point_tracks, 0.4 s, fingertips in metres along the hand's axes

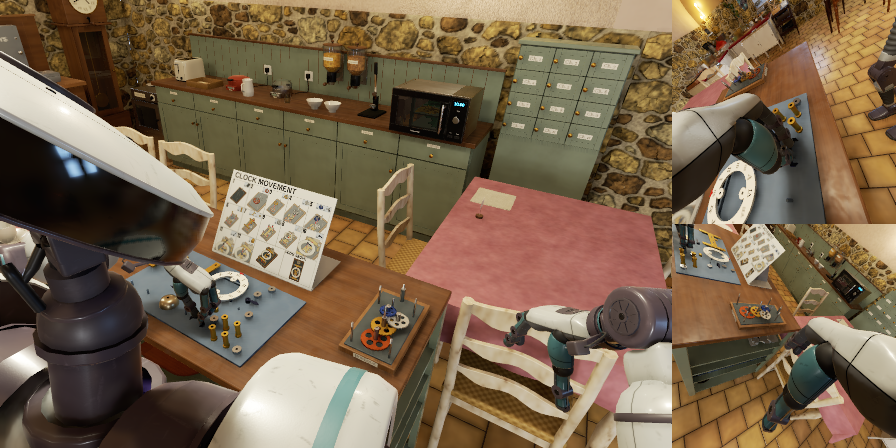R 364 260 744, -3 87 50, -21 -49 84, 119, tips 21 -14 152, 30 130 154, 6 130 155. L -371 239 1108, -4 86 51, -98 -14 16, 3, tips 21 -46 153, 34 -70 154, 9 -69 154. Base. Camera 837, 3 -86 -50
0: (555.1, 316.7, 0.684)
1: (561.1, 399.1, 0.685)
2: (513.1, 338.3, 0.802)
3 thumb: (0.021, -0.014, 0.152)
4 index: (0.030, 0.130, 0.154)
5 middle: (0.006, 0.130, 0.155)
10: (191.8, 275.9, 1.047)
11: (194.2, 310.4, 1.110)
12: (201.9, 311.9, 1.106)
13 thumb: (0.021, -0.046, 0.153)
14 index: (0.034, -0.070, 0.154)
15 middle: (0.009, -0.069, 0.154)
base: (0.000, 0.000, 0.000)

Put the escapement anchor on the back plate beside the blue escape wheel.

0: (555.1, 316.7, 0.684)
1: (561.1, 399.1, 0.685)
2: (513.2, 338.4, 0.802)
10: (195.4, 257.6, 1.021)
11: (198.1, 294.1, 1.083)
12: (205.1, 295.4, 1.080)
13 thumb: (0.021, -0.049, 0.152)
14 index: (0.033, -0.067, 0.153)
15 middle: (0.009, -0.067, 0.154)
